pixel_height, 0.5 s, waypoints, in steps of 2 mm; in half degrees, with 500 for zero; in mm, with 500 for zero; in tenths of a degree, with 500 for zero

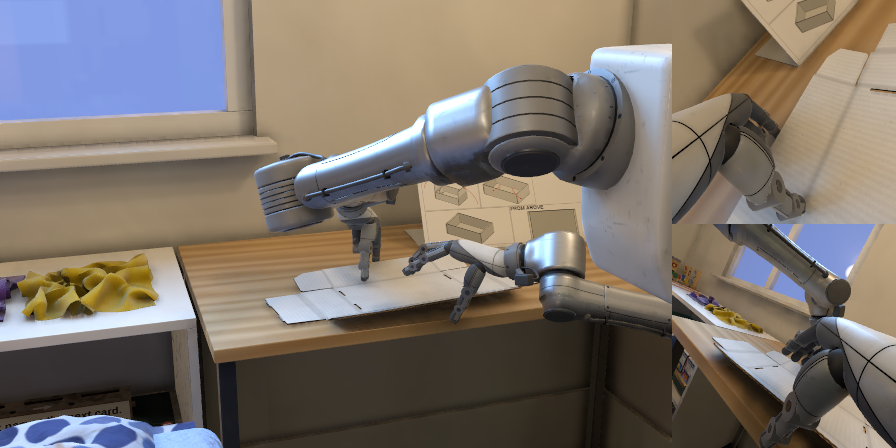R 165 494 1312, -60 77 21, -61 -61 50, 98, tips 9 -6 134, 25 108 136, 6 108 135, -11 109 131. L 66 525 1540, 6 99 -10, -23 -8 -97, 53, tips 11 -4 134, 16 -98 136, 7 -47 80, -11 -43 71. Base. Camera 1305, 0 27 96, 100 1 0

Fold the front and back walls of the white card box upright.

R431286408500490500499t500500500i500500500m500500500r500500500 L360264393501489500500t500499500i500500500m500500500r500500501 B500500500
